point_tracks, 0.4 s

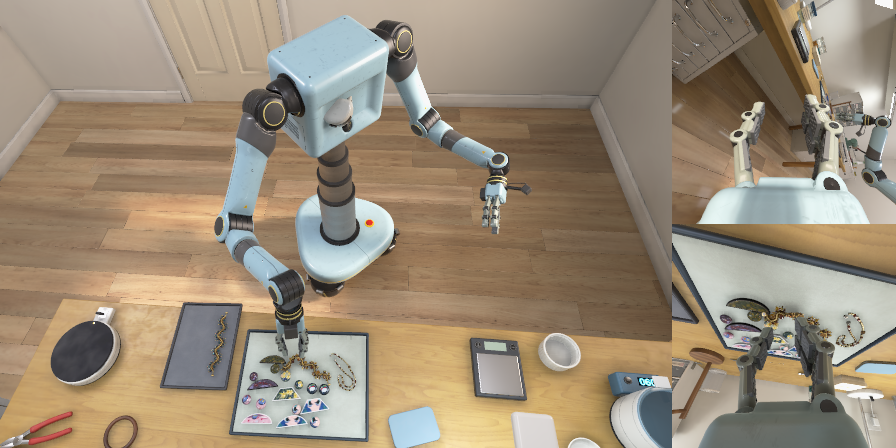R -114 335 1021, 0 82 57, 99 -9 13, 30. L 500 13 1232, -21 93 -29, -57 -36 -74, 50. Camera 1840, -6 -56 -83
0: (289.0, 318.5, 0.952)
1: (282.7, 350.7, 1.017)
2: (301.5, 348.2, 1.024)
10: (494.8, 193.1, 1.267)
11: (488.4, 223.1, 1.206)
12: (494.2, 231.0, 1.258)

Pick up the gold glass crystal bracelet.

0: (291.0, 312.3, 0.966)
1: (286.8, 343.1, 1.036)
2: (301.5, 350.8, 1.011)
10: (494.8, 193.1, 1.267)
11: (488.4, 223.2, 1.206)
12: (494.3, 231.1, 1.258)
